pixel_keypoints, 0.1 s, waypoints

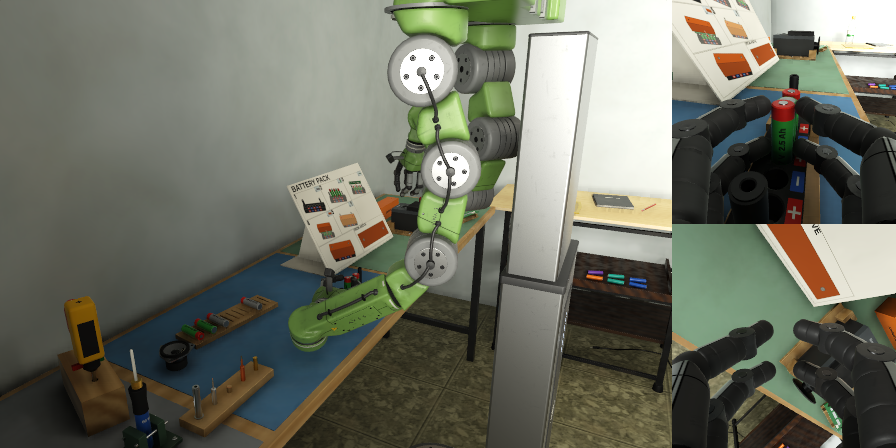R 226 -111 1593, -10 80 59, -33 -59 74, 14, tips 18 -15 147, 18 15 146, -18 15 147, -18 -15 146. L 28 159 1258, 34 -24 91, 94 9 -33, 17, tips 19 15 146, 18 -18 146, -18 -17 147, -18 15 145. Base. Camera 599, -2 -95 -30

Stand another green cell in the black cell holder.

R575399501569451503567445498t500500500i500500500m500500500r500500500 L494614499519589498502585500t500500500i500499500m500500499r500500499 B500500500
